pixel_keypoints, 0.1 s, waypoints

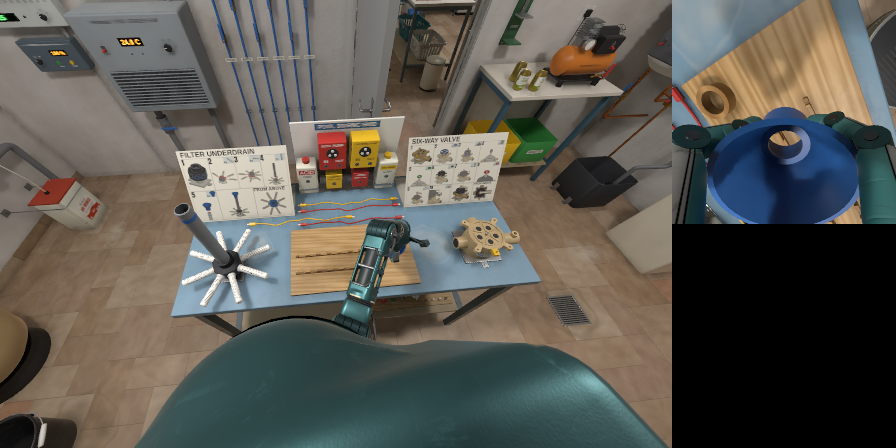R 188 81 842, 7 43 90, -79 58 -22, 46, tips 0 -30 151, 28 16 152, -27 16 152. Base. Head -26 55. Camera 1711, 0 -57 -82

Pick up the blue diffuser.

R550510480550521483540536487t500530484i458477471m541479472 B500500500 E505500
